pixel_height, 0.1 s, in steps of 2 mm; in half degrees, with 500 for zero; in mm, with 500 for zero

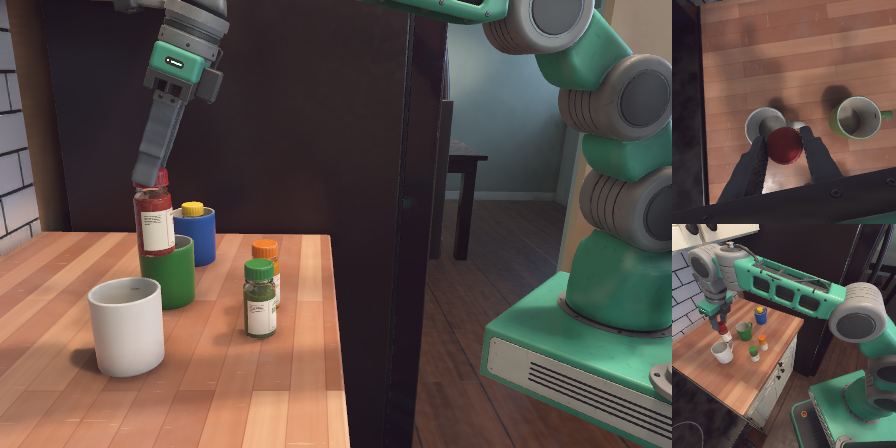R -217 116 579, -35 94 -5, -14 0 99, 38. Camera 1257, 1 29 96, 100 -3 0

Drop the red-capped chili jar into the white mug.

R119184565500494501490
